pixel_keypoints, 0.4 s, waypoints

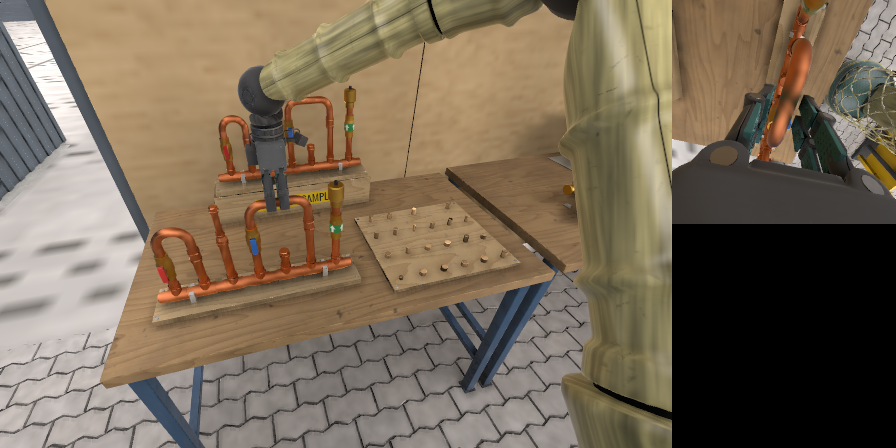R -137 -60 708, 0 80 60, 27 58 -77, 35. Base. Head -14 37. Camera 650, 0 -80 -60

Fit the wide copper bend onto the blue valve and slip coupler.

R438353441 B500500500 E500500
